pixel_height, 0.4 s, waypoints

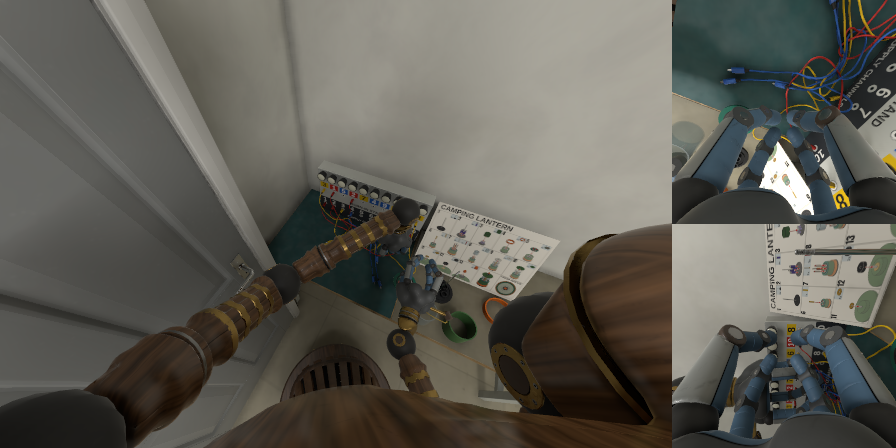R 311 730 347, 44 0 90, -64 71 31, 36, tips 0 -27 179, 27 0 179, 0 28 179, -28 0 179. L 214 802 458, 2 99 14, -77 -7 63, 19, tips 0 19 179, 19 0 178, 0 -19 179, -20 0 179. Base. Head -10 54. Camera 945, 0 81 58, 100 0 0

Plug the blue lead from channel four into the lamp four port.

R423263215500500500501i500500500m500500500r500500500 L383255067499507504500i500500500m500499500r500500500 B500500500 E500500
